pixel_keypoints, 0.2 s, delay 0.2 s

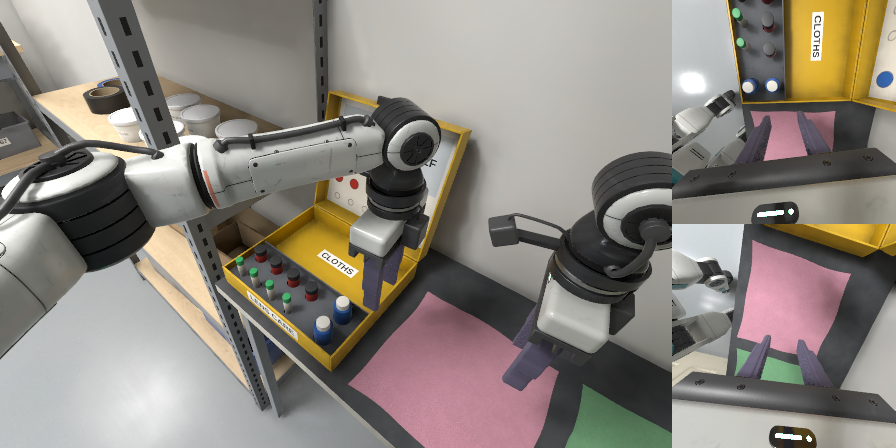R 241 177 424, 0 75 66, 57 -54 62, 49. L 70 101 512, 0 75 66, 56 -54 62, 49. Base. Head 3 41. Camera 550, 0 -75 -66

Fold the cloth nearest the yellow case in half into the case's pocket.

R725620498677734498689671498 L553511500554574500534617500 B500500434 E500500
